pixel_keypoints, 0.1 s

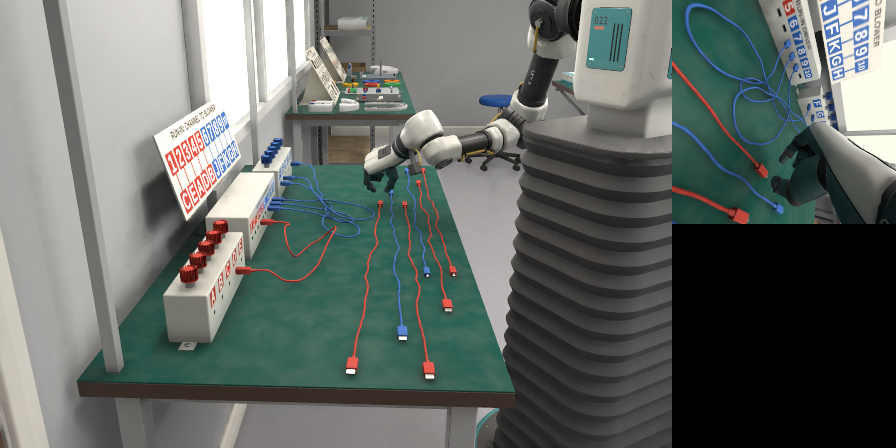R 113 -91 1542, 8 61 79, -99 -3 12, 9, tips 15 29 124, 15 64 125, 7 44 74, -10 40 66, -21 39 60. Base. Camera 507, -1 -94 -35

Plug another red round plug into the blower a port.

R542412506551460506536459506t500500500i500500500m500500500r500500500l500500500 B500500500
